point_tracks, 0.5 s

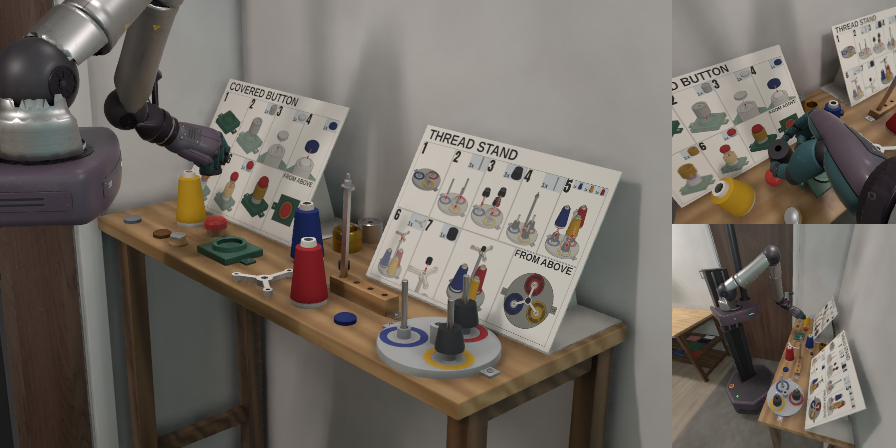R -248 -126 1933, 6 43 90, 100 3 -8, 21, tips 15 21 125, 15 70 125, 7 45 64, -10 42 58, -22 41 52. Base. Camera 674, 0 -95 -32
0: (197.6, 127.1, 1.825)
1: (198.9, 158.6, 1.935)
2: (219.3, 159.1, 1.931)
3: (0.015, 0.021, 0.125)
4: (0.015, 0.070, 0.125)
5: (0.007, 0.045, 0.064)
6: (-0.010, 0.042, 0.058)
7: (-0.022, 0.041, 0.052)
base: (0.000, 0.000, 0.000)

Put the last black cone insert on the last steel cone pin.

0: (234.1, 141.9, 1.714)
1: (242.4, 174.9, 1.822)
2: (255.8, 175.6, 1.818)
3: (0.016, 0.029, 0.123)
4: (0.015, 0.062, 0.124)
7: (-0.021, 0.041, 0.053)
